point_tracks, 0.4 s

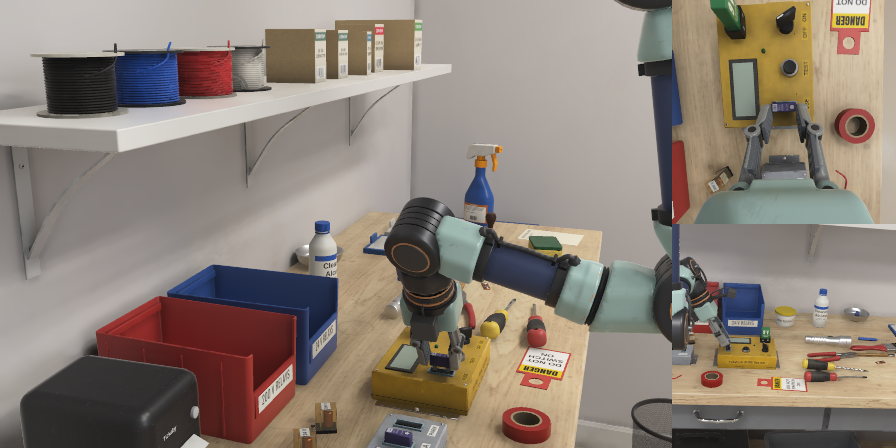R 145 182 1022, 19 72 67, 93 9 -36, 31. Base. Camera 517, 0 -97 -26
0: (429.8, 297.7, 0.942)
1: (420.8, 350.9, 1.031)
2: (456.7, 356.4, 1.013)
base: (0.000, 0.000, 0.000)

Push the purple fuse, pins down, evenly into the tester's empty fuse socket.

0: (429.7, 302.9, 0.943)
1: (431.4, 357.3, 1.027)
2: (445.4, 359.5, 1.020)
